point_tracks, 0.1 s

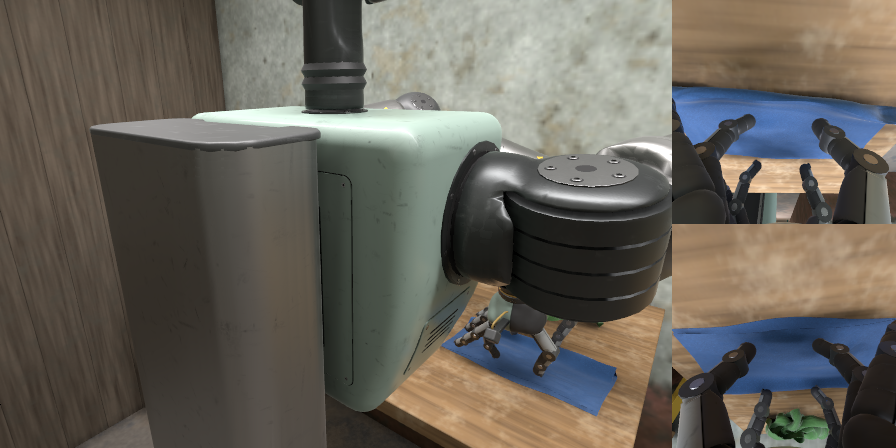R 327 245 765, 17 88 44, -73 -18 66, 59, tips 0 -39 145, 23 101 131, 0 38 146, -23 102 129. L 394 218 837, -10 98 16, 74 18 -65, 59, tips 0 39 145, 23 -102 129, 0 -38 147, -23 -102 130. Base. Camera 520, -2 -95 -32
0: (516.2, 305.1, 0.713)
1: (538.1, 366.6, 0.739)
2: (493.9, 349.5, 0.791)
3: (0.000, -0.039, 0.145)
4: (0.023, 0.101, 0.131)
5: (0.000, 0.038, 0.146)
6: (-0.023, 0.102, 0.129)
10: (543.8, 274.3, 0.819)
11: (554.7, 339.6, 0.812)
12: (512.9, 325.7, 0.863)
13: (0.000, 0.039, 0.145)
14: (0.023, -0.102, 0.129)
15: (0.000, -0.038, 0.147)
16: (-0.023, -0.102, 0.130)
base: (0.000, 0.000, 0.000)

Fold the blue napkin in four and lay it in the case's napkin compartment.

0: (513.7, 310.3, 0.717)
1: (535.8, 371.5, 0.743)
2: (491.6, 353.8, 0.796)
3: (0.000, -0.040, 0.145)
4: (0.023, 0.103, 0.129)
10: (544.3, 279.7, 0.820)
11: (554.7, 345.1, 0.813)
12: (512.9, 330.5, 0.865)
14: (0.023, -0.102, 0.130)
16: (-0.023, -0.103, 0.129)
